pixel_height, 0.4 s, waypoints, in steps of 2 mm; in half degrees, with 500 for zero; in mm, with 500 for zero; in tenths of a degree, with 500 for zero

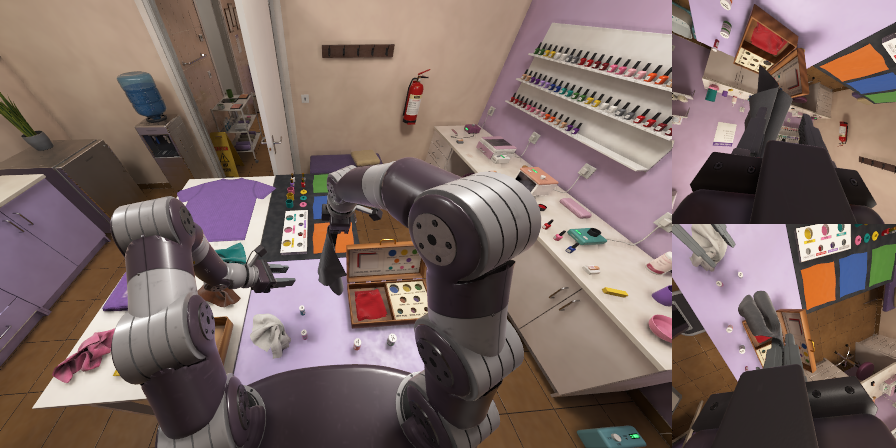R 1 477 457, -8 93 35, 1 -35 94, 6. L -164 658 410, 68 62 40, -51 1 86, 47. Base. Camera 1856, 0 71 71, 100 0 0

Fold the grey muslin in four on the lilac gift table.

R336227689498524507494 L289274599501498500500 B500500500
